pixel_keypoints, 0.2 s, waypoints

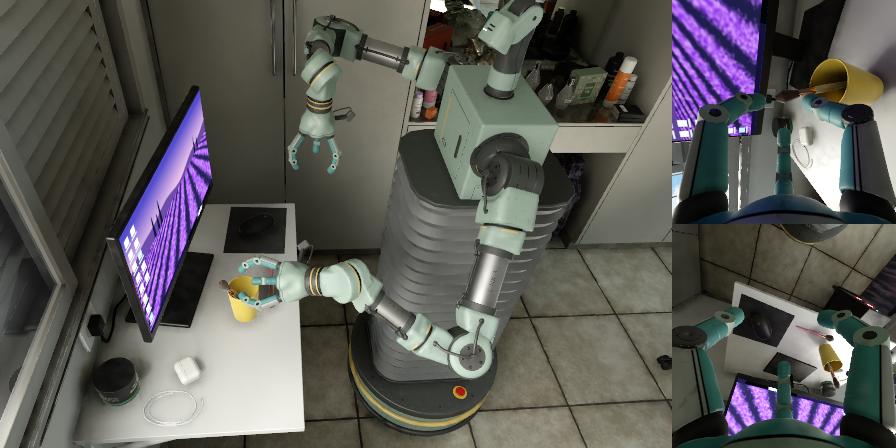R -55 -164 1281, -10 75 65, -5 65 -76, 89, tips 0 -58 147, 43 25 147, -43 25 147. L -192 128 1100, -92 5 38, 38 6 92, 48, tips 0 32 147, 28 -16 147, -28 -16 147. Camera 1037, 6 -72 -69

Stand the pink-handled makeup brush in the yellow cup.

R474368481472416476467445485t500508500i490494500m510494500 L483581470439582470424583474t500500500i500500500m500500500
